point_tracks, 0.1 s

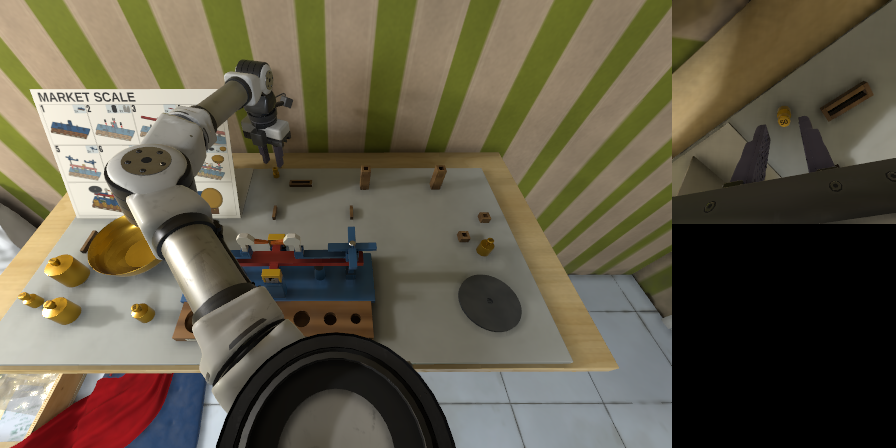R -174 -177 788, 0 61 79, 93 30 -23, 33. Base. Head 0 52. Camera 586, 0 -61 -79
0: (263.3, 120.3, 0.693)
1: (263.9, 156.9, 0.794)
2: (280.5, 161.5, 0.782)
base: (0.000, 0.000, 0.000)
head: (-0.002, 0.909)

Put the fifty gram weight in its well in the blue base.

0: (265.1, 128.5, 0.712)
1: (265.5, 163.3, 0.813)
2: (281.7, 167.9, 0.800)
head: (-0.003, 0.909)
